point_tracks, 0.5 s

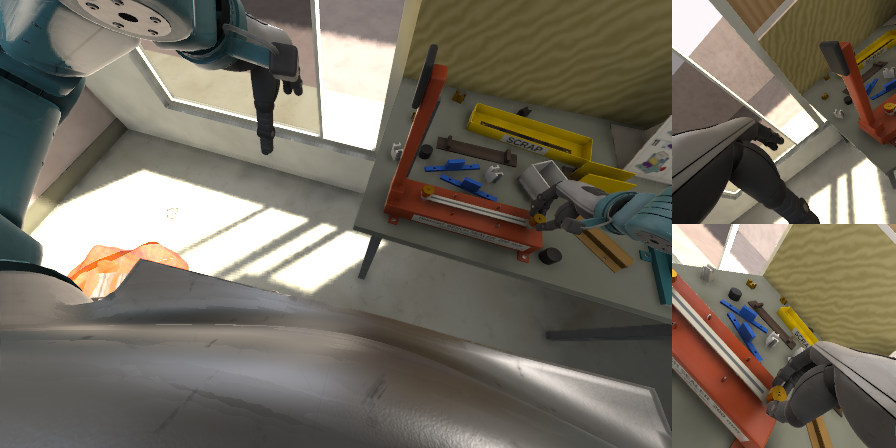R 433 -13 534, 0 44 90, 21 -88 43, 18, tips 15 28 124, 24 61 126, 6 61 125. L -77 -155 354, 0 43 90, -24 88 -42, 96, tips 15 12 123, 21 -106 124, 4 -106 125. Base. Camera 1359, 0 -43 -90
0: (591.1, 184.3, 0.426)
1: (540.6, 224.9, 0.526)
2: (538.2, 209.4, 0.542)
3: (0.015, 0.028, 0.124)
4: (0.024, 0.061, 0.126)
5: (0.006, 0.061, 0.125)
10: (256.3, 11.1, 0.246)
11: (265.8, 143.6, 0.329)
12: (292.9, 86.1, 0.378)
13: (0.015, 0.012, 0.123)
14: (0.021, -0.106, 0.124)
15: (0.004, -0.106, 0.125)
base: (0.000, 0.000, 0.000)

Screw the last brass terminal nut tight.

0: (593.3, 185.0, 0.425)
1: (536.1, 218.4, 0.532)
2: (545.4, 215.7, 0.535)
3: (0.015, 0.039, 0.121)
4: (0.023, 0.055, 0.124)
5: (0.006, 0.056, 0.123)
10: (256.4, 11.1, 0.246)
11: (266.0, 143.6, 0.329)
12: (293.0, 86.1, 0.378)
